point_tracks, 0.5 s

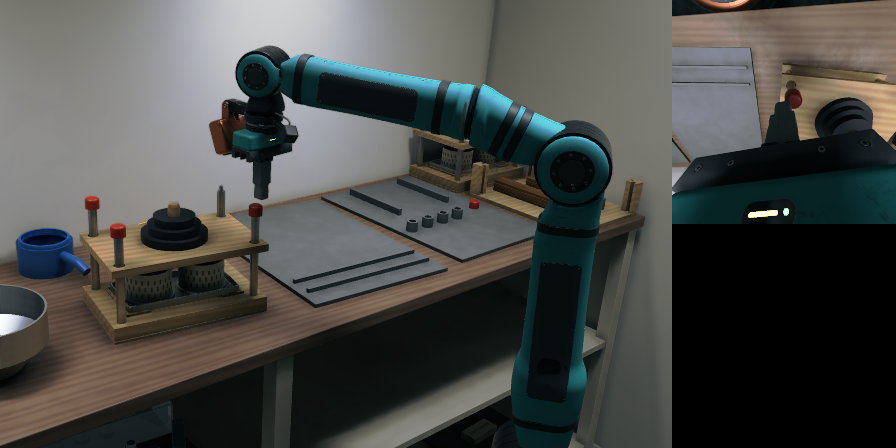R -139 -59 1549, -6 93 36, -64 24 -73, 0. Base. Camera 749, 6 -93 -36
0: (262.1, 128.3, 1.505)
1: (264.1, 189.9, 1.556)
2: (256.5, 192.3, 1.541)
base: (0.000, 0.000, 0.000)

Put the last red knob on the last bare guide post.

0: (312.1, 116.8, 1.604)
1: (314.7, 174.4, 1.660)
2: (303.0, 178.0, 1.634)
